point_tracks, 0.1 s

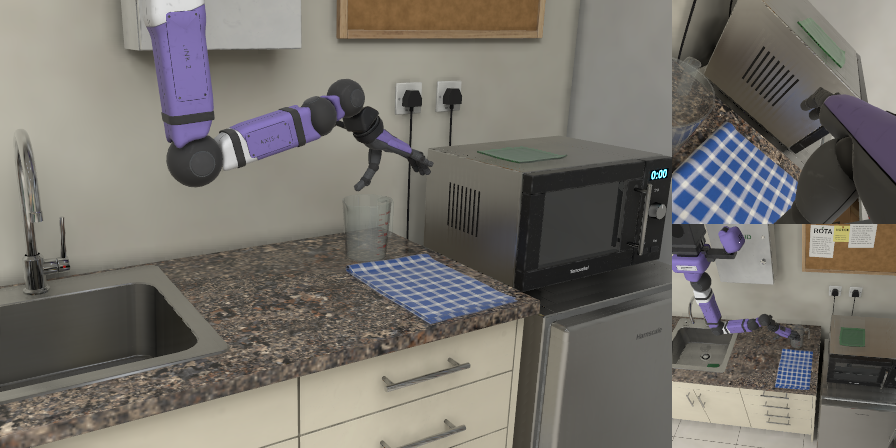R 117 -85 1478, 6 94 32, 83 -23 51, 93, tips 15 -37 105, 22 130 99, 4 132 103, -12 132 99, -32 124 77. Base. Camera 1451, 1 -96 -28
0: (386.9, 129.4, 1.440)
1: (368.0, 189.2, 1.449)
2: (408.9, 178.8, 1.507)
3: (0.015, -0.037, 0.105)
4: (0.022, 0.130, 0.099)
5: (0.004, 0.132, 0.103)
6: (-0.012, 0.132, 0.099)
7: (-0.032, 0.124, 0.077)
base: (0.000, 0.000, 0.000)

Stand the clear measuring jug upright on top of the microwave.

0: (386.6, 129.6, 1.439)
1: (367.7, 189.4, 1.449)
2: (408.6, 179.1, 1.507)
3: (0.015, -0.038, 0.104)
7: (-0.031, 0.124, 0.076)
base: (0.020, 0.000, 0.000)
